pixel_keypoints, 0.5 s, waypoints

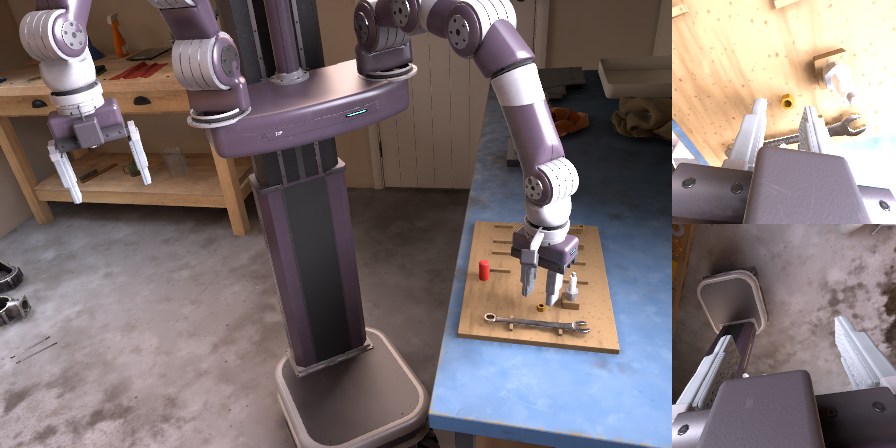R -348 -62 853, 13 85 52, -92 30 -26, 94. L 363 121 981, 12 84 53, 71 30 -64, 34. Base. Camera 706, -13 -85 -51

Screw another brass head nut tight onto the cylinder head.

R248328500 L706516500716609499688592500 B500500500
